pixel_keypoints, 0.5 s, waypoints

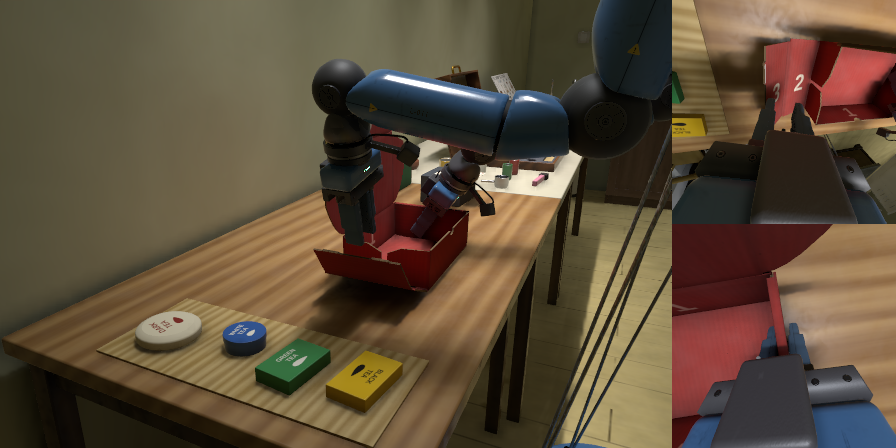R 181 7 1151, -42 70 57, 46 -38 80, 17. L 38 10 826, 14 85 50, 53 -49 69, 26. Base. Camera 396, -2 -95 -31

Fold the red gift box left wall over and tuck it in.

R613446501580511505586502500 L477495406511544449500583462 B500500501
